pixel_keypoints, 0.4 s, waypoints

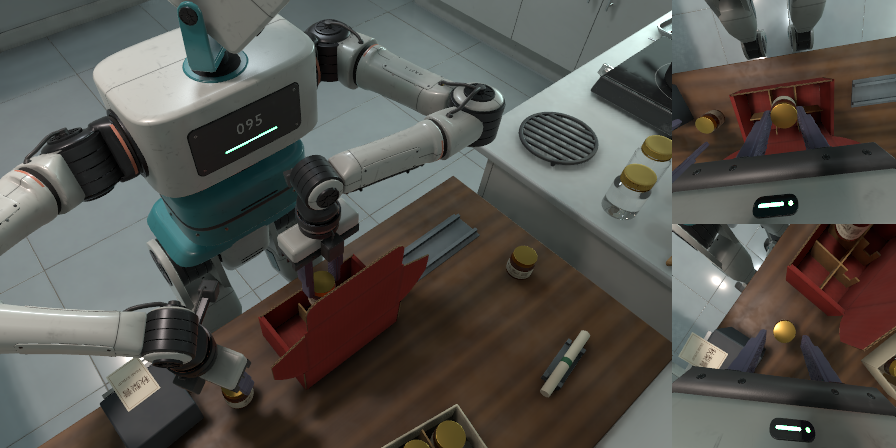R -181 255 852, 8 46 88, 93 29 -23, 65. L -26 103 927, 0 62 78, 78 -49 39, 47. Base. Camera 928, 0 -62 -78

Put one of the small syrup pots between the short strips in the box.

R377712541376722536418748537 L484548540497590534473615538 B500500500
